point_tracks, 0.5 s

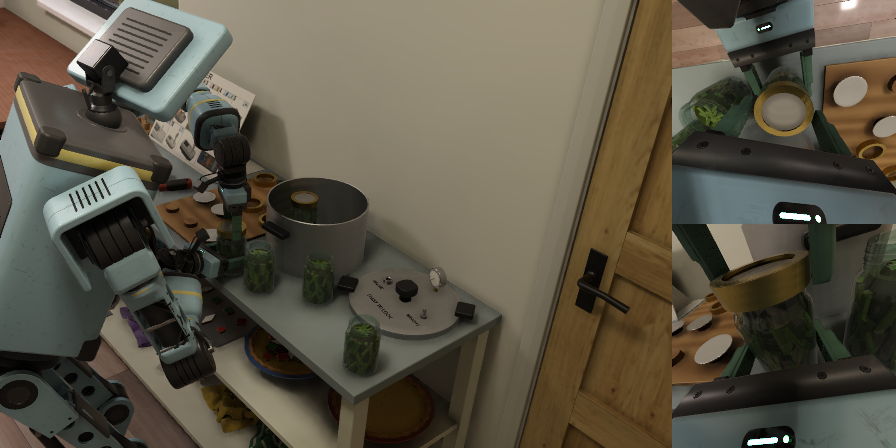R -263 75 1933, 65 -13 75, 73 40 -56, 75. L -260 7 1890, -7 87 49, -35 -48 81, 82. Base. Camera 1082, 7 -87 -49
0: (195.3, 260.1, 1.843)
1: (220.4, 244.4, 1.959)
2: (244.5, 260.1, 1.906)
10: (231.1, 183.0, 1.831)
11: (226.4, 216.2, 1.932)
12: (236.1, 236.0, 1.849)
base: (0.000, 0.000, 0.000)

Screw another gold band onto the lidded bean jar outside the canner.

0: (195.3, 260.1, 1.843)
1: (221.0, 244.8, 1.958)
2: (243.7, 259.6, 1.908)
10: (231.1, 183.0, 1.832)
11: (211.2, 223.4, 1.895)
12: (251.2, 228.5, 1.887)
